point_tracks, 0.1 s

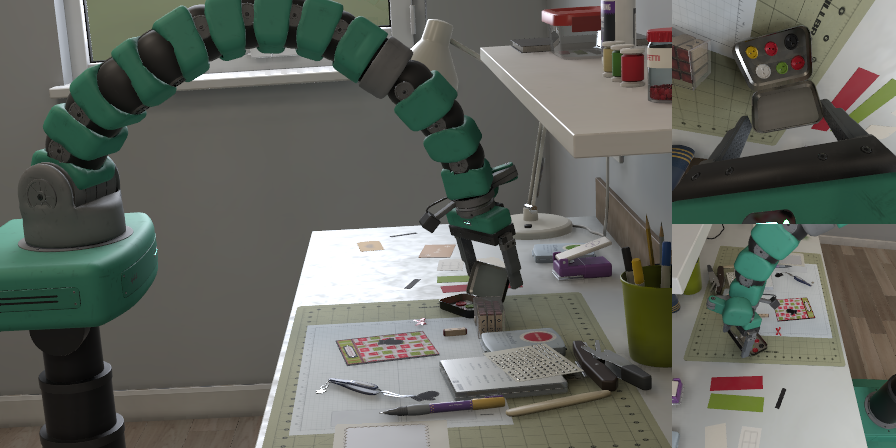R 261 83 1852, 28 89 35, -55 -15 82, 96. Camera 572, -7 -97 -23
0: (475.2, 208.1, 1.810)
1: (516.6, 279.9, 1.805)
2: (469.7, 266.8, 1.900)

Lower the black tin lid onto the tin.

0: (475.7, 208.3, 1.810)
1: (513.6, 279.5, 1.810)
2: (472.4, 267.9, 1.894)
